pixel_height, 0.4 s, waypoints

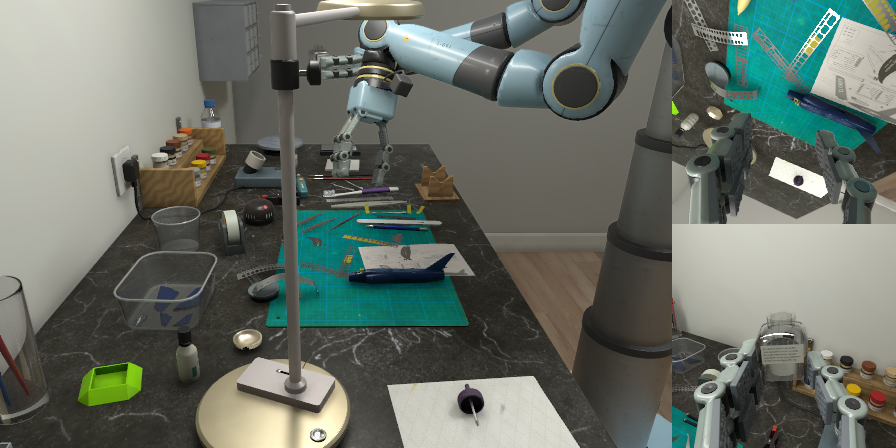R -34 155 1182, -89 4 -45, -45 -7 89, 35. L 38 281 838, -17 88 -43, 92 30 26, 52. Camera 437, 0 40 92, 100 0 0

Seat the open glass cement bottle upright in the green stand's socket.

R319065282500500500491 L336115224542486499500
